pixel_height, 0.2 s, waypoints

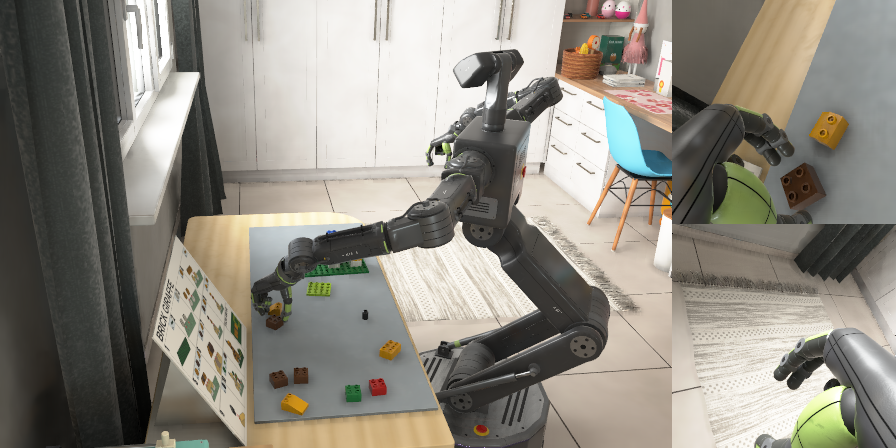R 406 820 2447, -1 100 -2, -80 0 60, 50, tips 15 14 124, 24 79 125, 6 79 126, -10 40 66, -21 39 60. L -140 866 1417, 1 100 0, 81 -1 -58, 49, tips 15 -15 124, 24 -79 125, 6 -79 125, -10 -40 66, -22 -39 60. Base. Camera 911, 1 40 92, 100 -1 0

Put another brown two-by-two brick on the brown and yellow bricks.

R437163091500500500499t500500500i500500500m500500500r500500500l500500500 L274314041500500500499t500500500i500500500m500499500r500501500l500500500 B500500500
